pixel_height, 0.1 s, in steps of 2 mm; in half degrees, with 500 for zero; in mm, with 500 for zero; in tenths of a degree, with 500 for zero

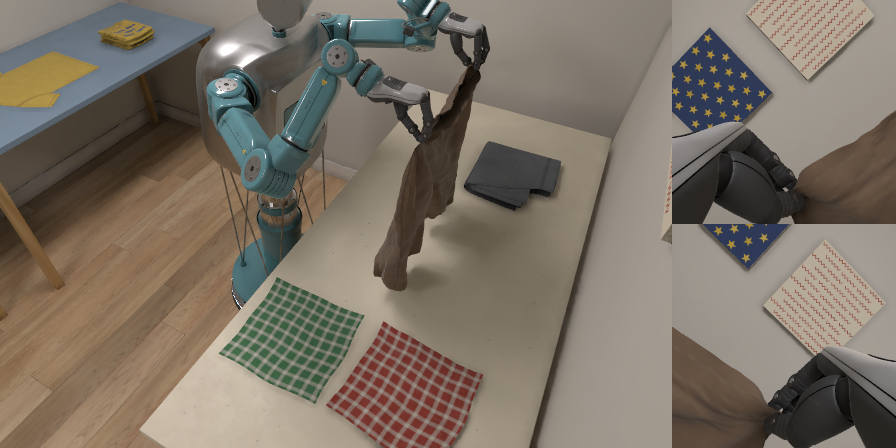R 179 560 818, 42 88 -23, 76 -48 -44, 0, tips 16 36 124, 22 49 125, 5 46 125. L 349 560 1116, 42 87 -24, -76 48 43, 0, tips 16 -34 124, 21 -46 124, 3 -43 123. Base. Camera 1852, 0 71 71, 100 0 0

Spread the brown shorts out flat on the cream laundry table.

R432137645498500497500t502533485i495478488m500491495 L484066646499501497500t503469487i497519489m502506496 B500500500
